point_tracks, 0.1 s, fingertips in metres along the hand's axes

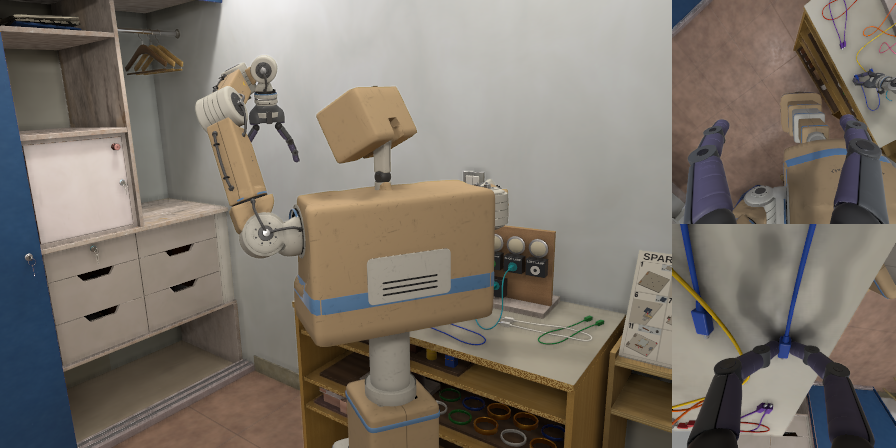R 242 318 1733, -16 92 36, -56 22 -80, 8, tips 0 -12 146, 0 12 146. L -180 -174 1420, 1 93 37, 95 -12 28, 126, tips 0 75 146, 0 -74 147. Base. Camera 741, -5 -97 -23
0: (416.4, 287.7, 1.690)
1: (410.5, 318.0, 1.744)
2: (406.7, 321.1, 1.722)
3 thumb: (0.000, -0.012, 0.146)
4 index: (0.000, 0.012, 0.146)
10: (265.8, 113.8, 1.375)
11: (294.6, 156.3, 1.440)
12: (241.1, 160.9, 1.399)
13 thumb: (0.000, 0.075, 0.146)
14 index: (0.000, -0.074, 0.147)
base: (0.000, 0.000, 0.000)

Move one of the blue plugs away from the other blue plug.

0: (416.7, 287.7, 1.691)
1: (410.2, 318.5, 1.742)
2: (407.5, 320.7, 1.726)
3 thumb: (0.000, 0.000, 0.141)
4 index: (0.000, -0.005, 0.139)
10: (265.7, 113.9, 1.375)
11: (294.5, 156.3, 1.440)
12: (241.0, 160.9, 1.399)
